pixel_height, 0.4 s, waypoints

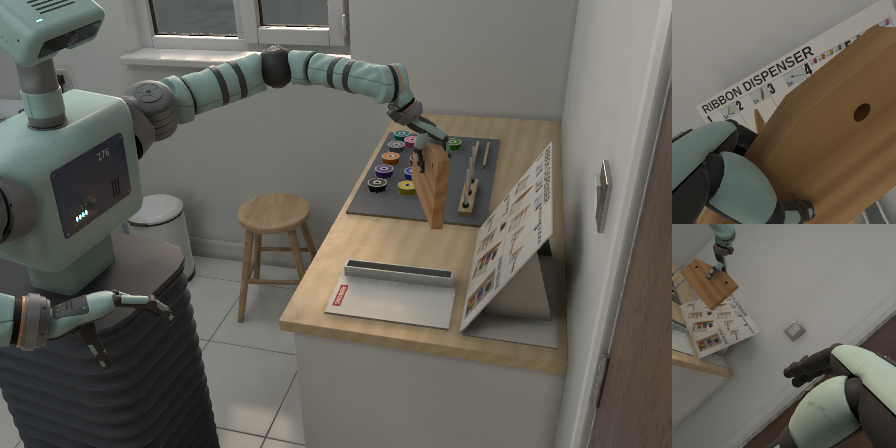R -287 536 640, 46 86 20, 79 -50 34, 81, tips 13 -10 103, 18 89 104, 3 90 105. L 176 598 1240, -6 98 -19, -99 -8 -7, 19, tips 13 -22 105, 18 -53 106, 3 -53 105. Base. Camera 875, -2 51 86, 100 5 0

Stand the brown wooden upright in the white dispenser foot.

R134336339500500500500t500500500i500500500m500500500 L430166278500500500485t503479493i499514495m500507497 B489418492
